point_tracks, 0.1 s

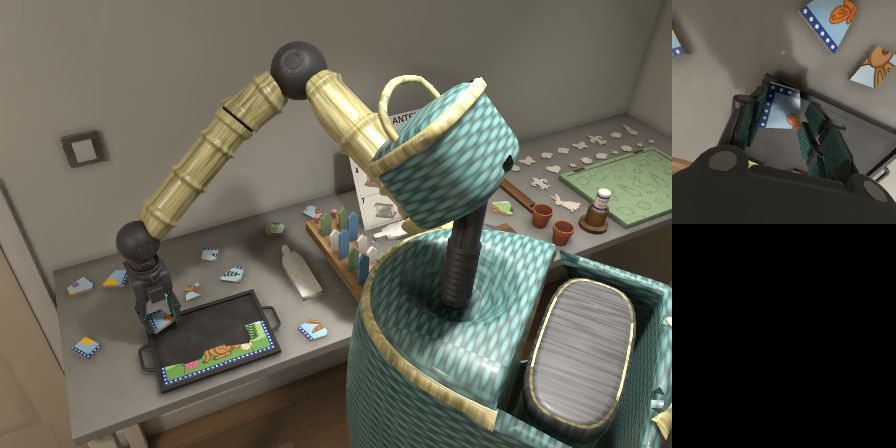R -407 214 1330, 1 77 63, 85 -34 40, 51. Base. Camera 1057, -1 -78 -63
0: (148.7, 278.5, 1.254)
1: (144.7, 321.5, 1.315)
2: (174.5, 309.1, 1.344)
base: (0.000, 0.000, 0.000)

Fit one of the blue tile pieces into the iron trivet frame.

0: (150.1, 284.6, 1.249)
1: (147.6, 325.5, 1.315)
2: (174.3, 317.0, 1.334)
